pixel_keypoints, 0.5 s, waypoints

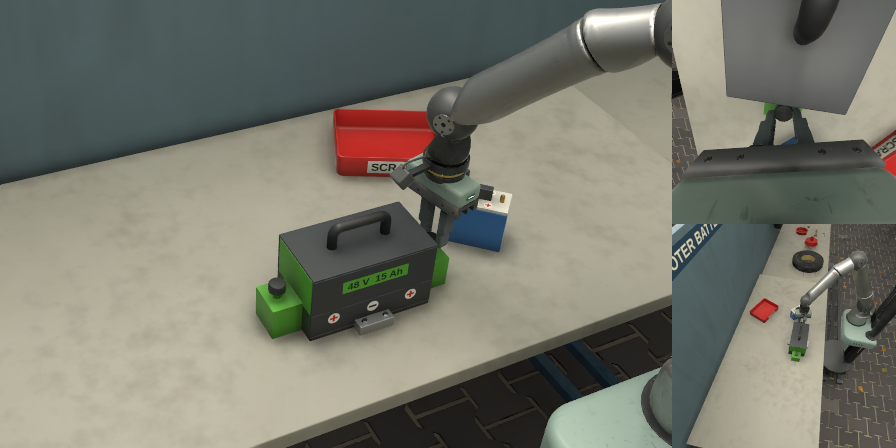R 153 15 1581, -7 77 63, -67 -50 55, 24. Camera 1918, 6 -78 -63

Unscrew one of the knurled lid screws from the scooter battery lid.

R604420500605516507582509494
